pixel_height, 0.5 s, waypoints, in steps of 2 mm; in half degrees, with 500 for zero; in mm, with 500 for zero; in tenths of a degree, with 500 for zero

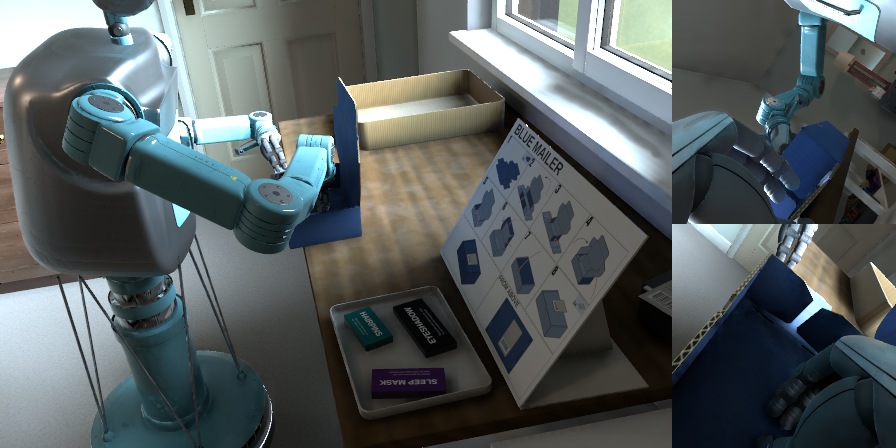R -104 690 1237, 1 100 0, 1 0 100, 18, tips 15 30 124, 21 63 125, 4 63 125. L -215 687 1480, 34 63 -70, -11 76 63, 26, tips 15 -25 124, 21 -66 125, 4 -66 125. Base. Camera 1457, -5 50 86, 99 10 0

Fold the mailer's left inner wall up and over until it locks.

R319218377500500501502t504499501i499501501m500500500 L281159399513499503491t500501500i500510500m500512500 B500500500
